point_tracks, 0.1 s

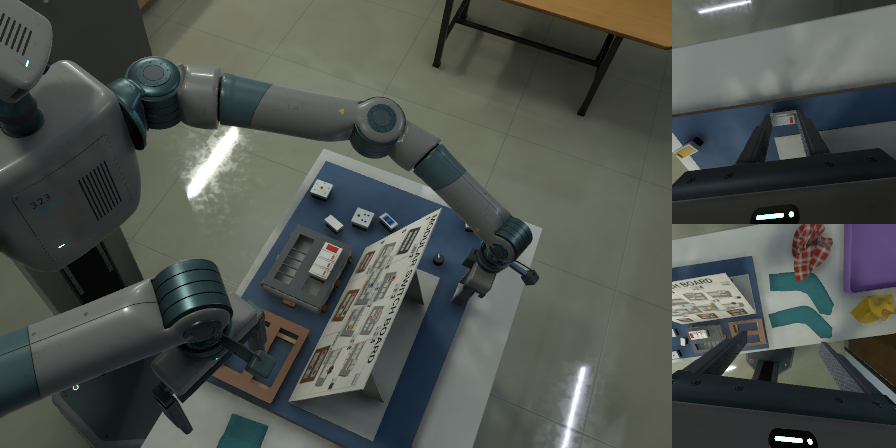R -158 224 873, -3 56 83, -65 62 -44, 128. L 289 154 1454, -19 48 86, -43 75 -51, 44. Base. Camera 2133, 3 -56 -83
0: (209.2, 351.1, 0.774)
1: (258.6, 347.3, 0.906)
2: (179.8, 425.5, 0.841)
10: (480.7, 268.3, 1.351)
11: (456.2, 301.4, 1.437)
12: (465.2, 279.2, 1.470)
base: (0.000, 0.000, 0.000)

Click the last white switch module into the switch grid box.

0: (209.1, 350.9, 0.774)
1: (258.5, 347.3, 0.906)
2: (179.7, 425.4, 0.841)
10: (481.8, 266.0, 1.342)
11: (457.9, 297.3, 1.432)
12: (465.2, 279.2, 1.458)
